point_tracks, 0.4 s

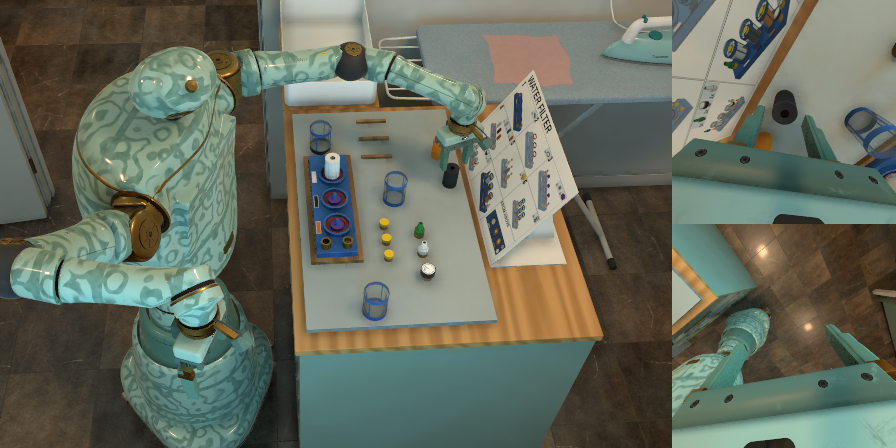R -220 235 1354, -3 65 76, -28 73 -63, 110. L 303 -159 2041, -3 64 77, -91 30 -28, 53. Base. Camera 2427, 3 -64 -77
0: (198.2, 322.3, 1.263)
1: (219.6, 330.2, 1.395)
2: (190.7, 394.3, 1.313)
10: (460.1, 126.7, 1.948)
11: (440.7, 165.0, 2.030)
12: (465.4, 157.1, 2.051)
base: (0.000, 0.000, 0.000)

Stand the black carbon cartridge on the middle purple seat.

0: (198.1, 322.3, 1.263)
1: (219.5, 330.1, 1.395)
2: (190.6, 394.2, 1.314)
10: (459.0, 129.8, 1.957)
11: (439.8, 167.8, 2.039)
12: (464.4, 159.9, 2.060)
